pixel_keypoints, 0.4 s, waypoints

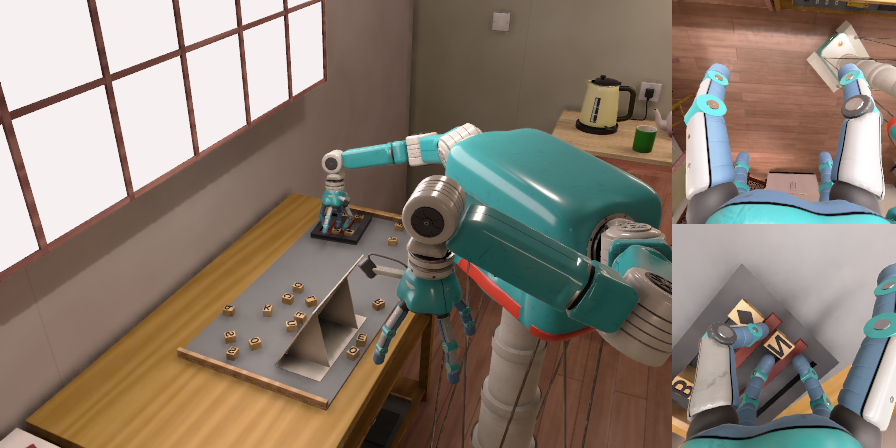R -3 11 2006, 0 96 28, -95 -9 32, 39, tips 0 -30 122, 96 0 108, 0 23 122, -24 0 124. L 127 167 878, 2 87 50, -39 -45 80, 126, tips 0 73 123, 73 0 123, 0 -73 123, -73 0 123. Base. Camera 1043, -2 -87 -49

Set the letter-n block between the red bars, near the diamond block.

R498449500506505501491503499t500506502i502500498m500500501r501500500 L593570500 B500500500
